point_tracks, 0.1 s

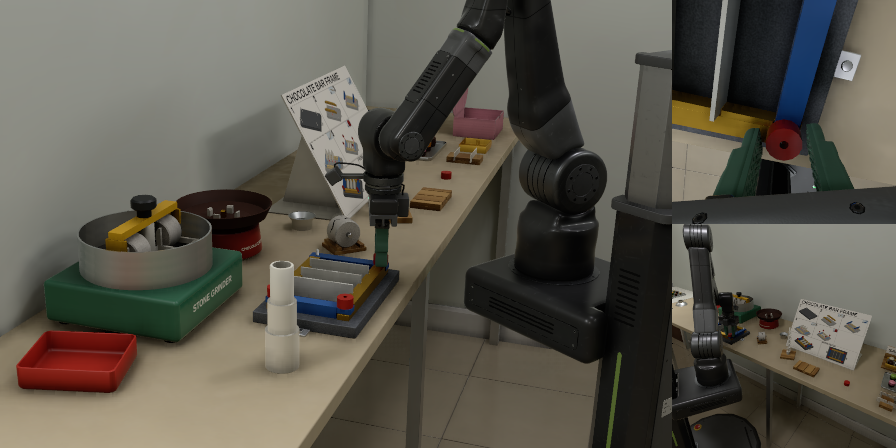R 80 56 1644, -1 95 32, 1 -32 95, 34. Base. Camera 639, 1 -95 -32
0: (382.1, 189.7, 1.605)
1: (380.5, 259.8, 1.619)
2: (379.5, 249.0, 1.670)
base: (0.000, 0.000, 0.000)

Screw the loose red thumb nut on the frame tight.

0: (381.9, 189.5, 1.606)
1: (380.0, 256.2, 1.635)
2: (379.7, 252.1, 1.654)
